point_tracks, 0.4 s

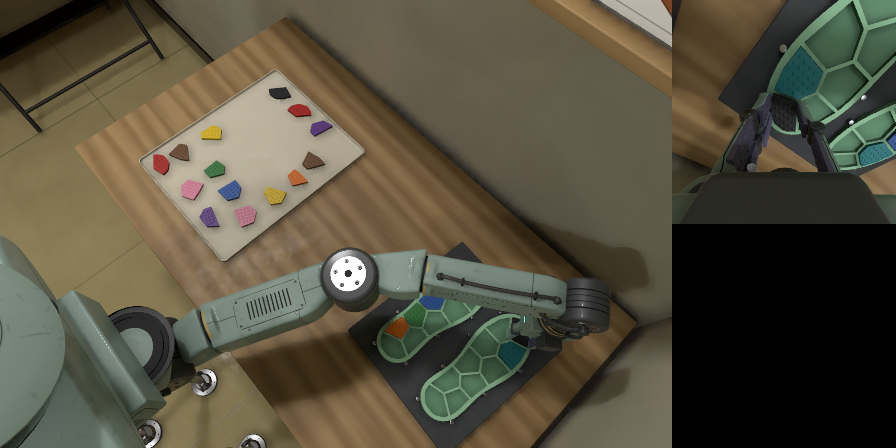R 380 224 911, 0 41 91, -99 -16 7, 33. Base. Camera 962, 0 -40 -91
0: (548.0, 321.4, 0.801)
1: (535.7, 335.8, 0.909)
2: (509.3, 331.3, 0.913)
base: (0.000, 0.000, 0.000)

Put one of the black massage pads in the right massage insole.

0: (547.9, 321.5, 0.802)
1: (539.2, 336.6, 0.909)
2: (505.4, 330.8, 0.914)
